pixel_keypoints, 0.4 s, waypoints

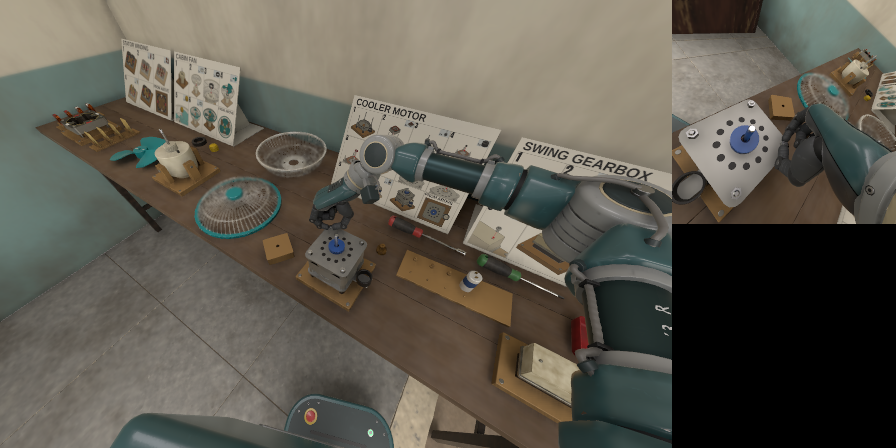R -12 13 574, 2 74 67, -99 -8 12, 0, tips 17 37 106, 19 57 108, 6 43 66, -10 40 59, -21 40 54. Base. Camera 559, 0 -65 -76

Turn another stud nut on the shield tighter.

R492446499498509497491506503t503523484i505477481m500501497r500501498l500501497 B500500500
